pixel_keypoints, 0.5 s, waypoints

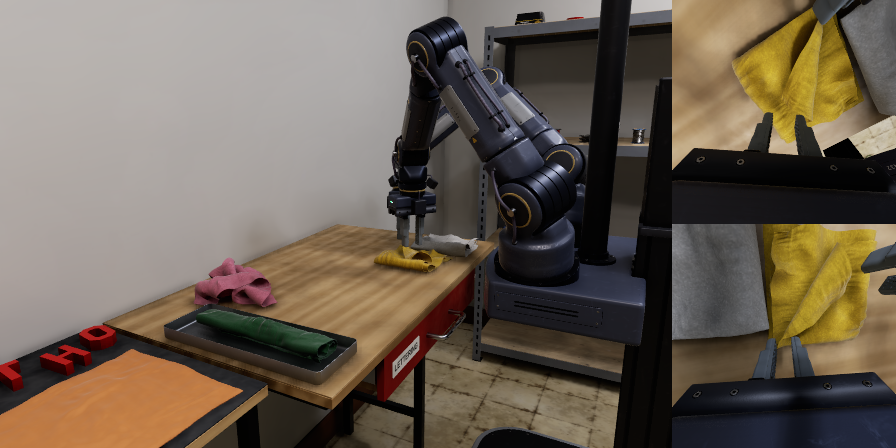R 189 33 1413, -2 100 -5, -50 -6 -86, 18. L 194 43 1274, 3 97 24, 94 -11 31, 28. Base. Camera 1219, -3 -97 -24

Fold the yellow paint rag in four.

R564433508568496513559495513 L571455508583520509563524510 B500500500
